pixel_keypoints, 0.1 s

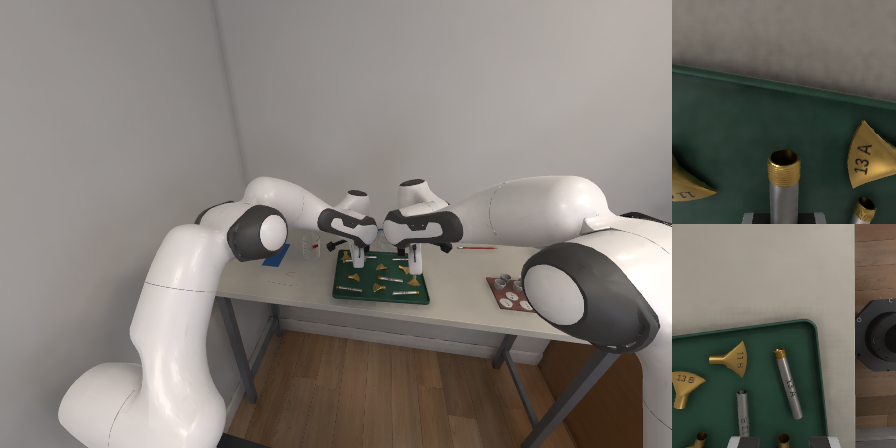R 257 130 867, 17 87 46, -23 49 -84, 26. L 73 138 1044, 0 86 51, -7 -51 86, 12. Camera 689, 0 -86 -51

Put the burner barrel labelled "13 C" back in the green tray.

R576511500 L519518507517554502518559512
